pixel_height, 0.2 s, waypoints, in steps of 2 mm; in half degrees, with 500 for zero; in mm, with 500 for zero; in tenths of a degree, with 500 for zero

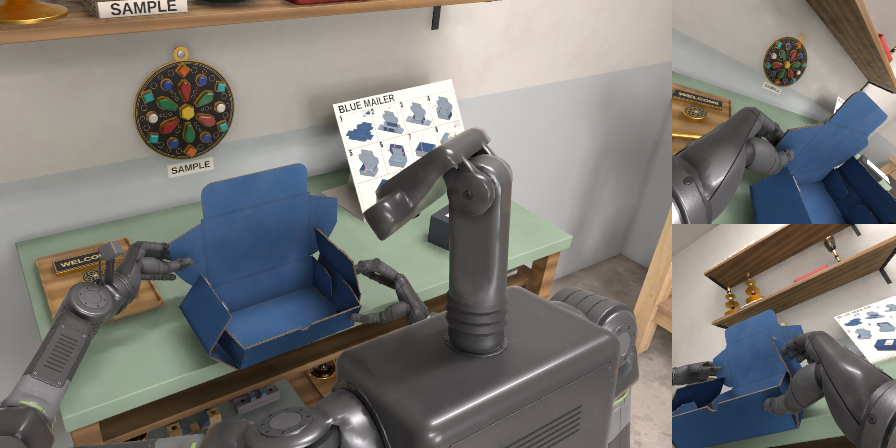R 63 684 915, -99 7 9, 1 -71 70, 76, tips 15 1 124, 21 92 125, 4 92 125, -13 93 122, -28 94 108. L -252 616 909, 80 30 53, 51 14 -85, 0, tips 16 -40 124, 20 -53 125, 4 -51 125, -12 -50 121, -28 -50 109. Base. Camera 1569, 2 51 86, 100 -4 0

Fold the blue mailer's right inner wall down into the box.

R353289443500500500499t500500500i500500500r500500500l500499500 L184261474499500500500t497480491i500511495m500507497r500502499l500500500 B500500500
